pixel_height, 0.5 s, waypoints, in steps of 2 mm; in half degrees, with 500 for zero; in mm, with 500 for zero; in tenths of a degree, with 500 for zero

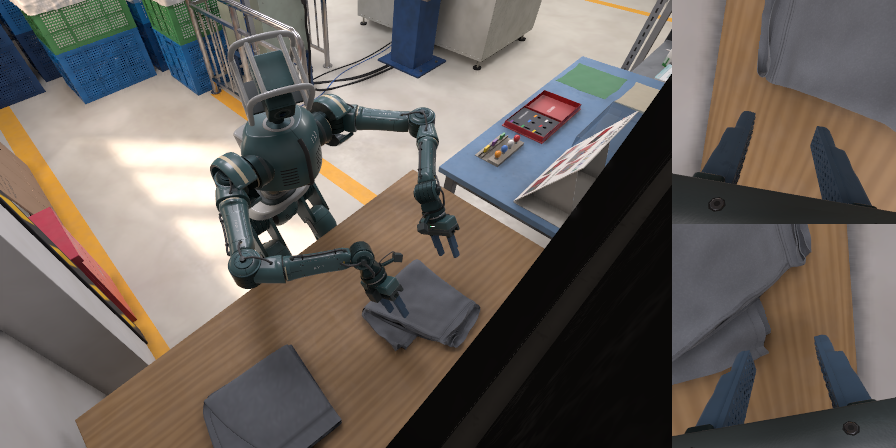R 125 998 520, 47 81 -34, 59 -58 -56, 50. L 303 990 710, 35 80 -48, -58 59 56, 48. Base. Camera 1945, -4 76 65, 100 5 0

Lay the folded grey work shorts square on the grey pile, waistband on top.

R387306480504500503500 L442244484503500503503 B500500500
